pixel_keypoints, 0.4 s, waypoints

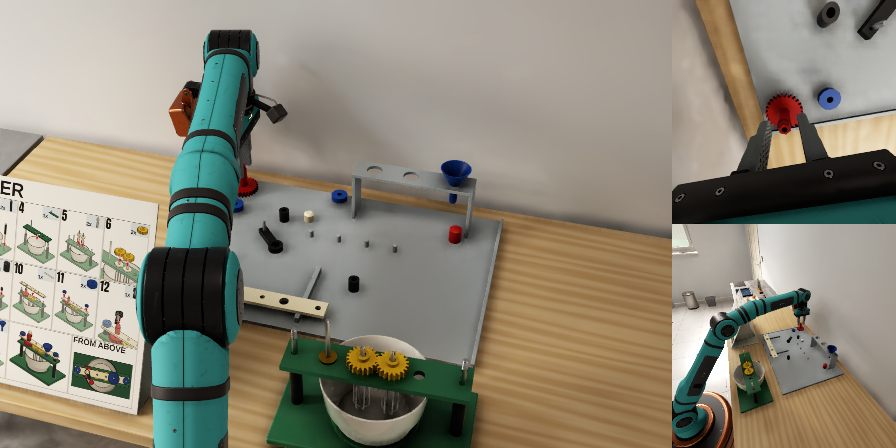R -174 -109 1542, 0 78 62, -24 60 -76, 33. Base. Camera 1801, 0 -78 -62

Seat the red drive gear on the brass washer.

R403342507411412507402436507 B500500500
